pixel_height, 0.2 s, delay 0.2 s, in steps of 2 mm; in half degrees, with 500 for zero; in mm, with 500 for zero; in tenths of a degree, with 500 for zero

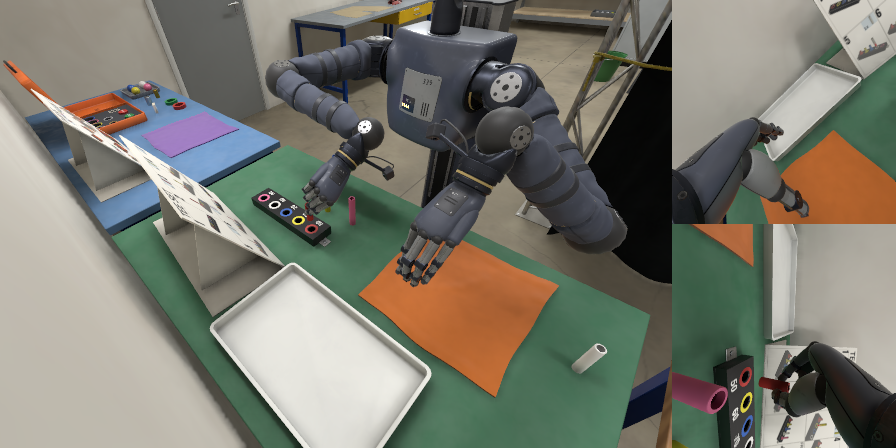R -94 481 575, -69 70 16, -22 1 -98, 4, tips 17 33 124, 16 59 126, 6 45 63, -10 43 56, -22 42 51. L 133 414 355, 0 100 0, 80 0 60, 96, tips 15 12 123, 21 -106 124, 4 -106 125, -13 -107 122, -28 -104 102. Base. Camera 1401, -4 68 73, 100 6 0

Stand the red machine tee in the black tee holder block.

R310213450499500500496t500508498i501491497m500500500r500500500l501500501 L425252494 B500500500
